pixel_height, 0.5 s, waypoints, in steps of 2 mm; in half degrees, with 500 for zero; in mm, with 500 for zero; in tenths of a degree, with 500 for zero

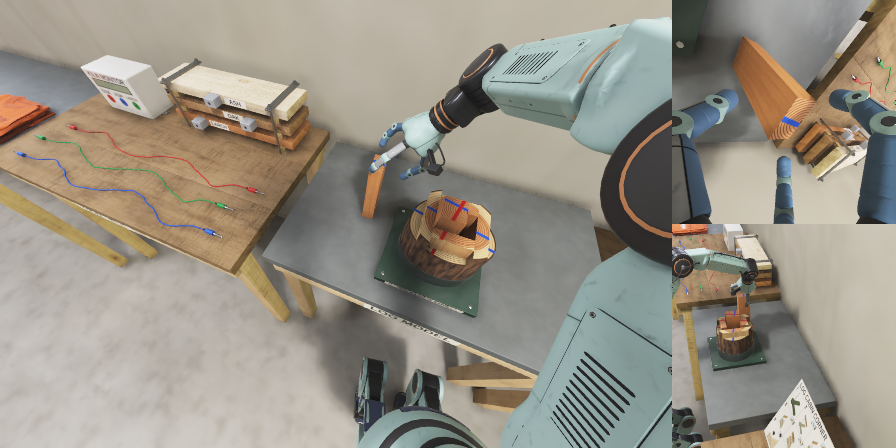R 129 405 457, -50 85 18, -80 -53 28, 98, tips 0 -57 146, 49 28 147, -49 28 146. Base. Camera 1417, 0 83 56, 100 0 0

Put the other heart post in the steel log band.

R385171489500500500493t500504500i498498500m503498500 B500500500
